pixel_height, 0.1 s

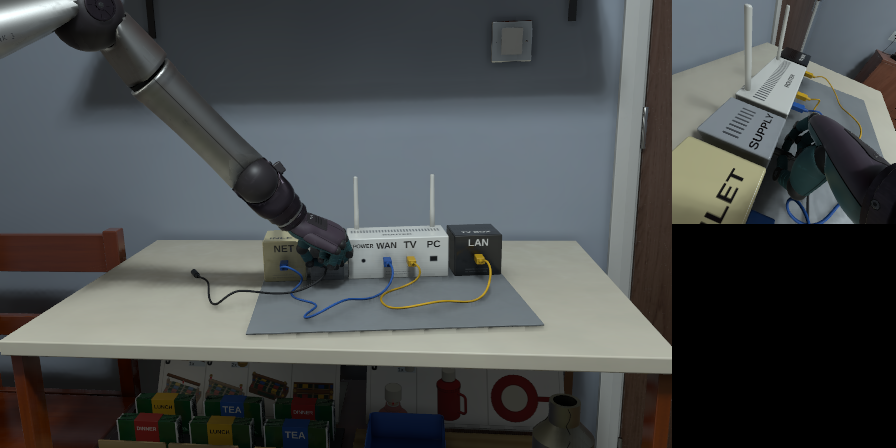R -27 353 1143, 0 93 37, 100 0 0, 0, tips 19 36 106, 19 57 108, 7 46 62, -10 44 55, -22 42 50. Base. Camera 386, -1 23 97, 100 3 0

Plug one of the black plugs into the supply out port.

R326268032500500500499t501502499i501497499m500500500r500499501l500500500 B500500500
